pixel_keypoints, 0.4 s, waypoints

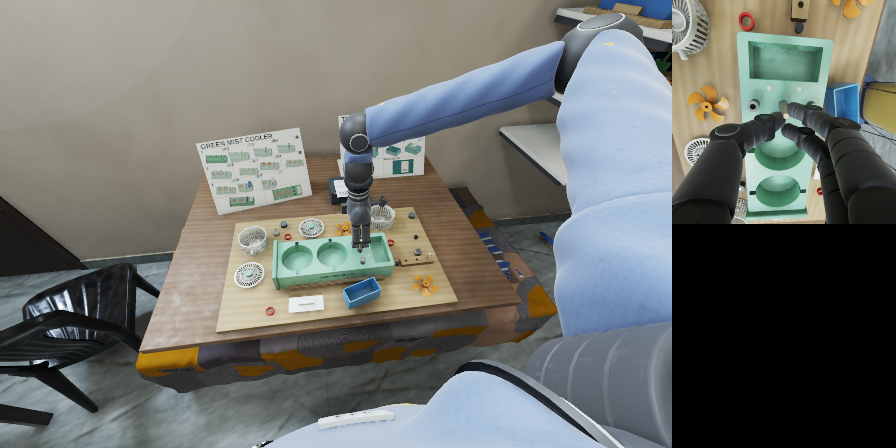R 73 50 842, 6 73 68, 12 67 -73, 0, tips 0 -9 177, 15 12 179, -15 7 177. Base. Head -18 47. Camera 1597, 0 -68 -73

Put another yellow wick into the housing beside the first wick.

R521482505t500504498i500494498m500500500
